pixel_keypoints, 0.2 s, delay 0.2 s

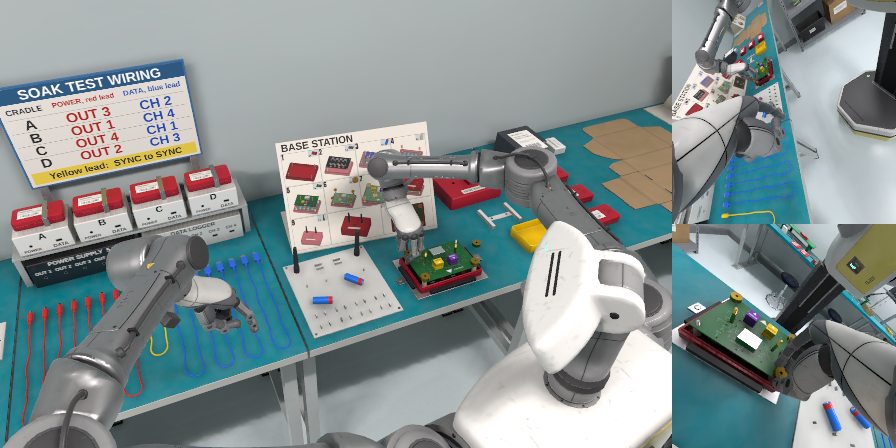R 187 71 1376, 1 77 64, 38 59 -71, 13, tips 16 35 134, 26 65 135, 7 64 135, -11 46 60. L -214 203 954, -11 81 58, -80 28 -53, 0, tips 27 -85 102, 31 -119 131, 6 -44 70, -11 -41 63. Base. Camera 998, -1 -76 -65

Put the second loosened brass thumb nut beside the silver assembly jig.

R575485501570535497573542504t500503499i499498499m500498499r500499500 L379594500t500500500i500500500m501500499r500501501 B500500500
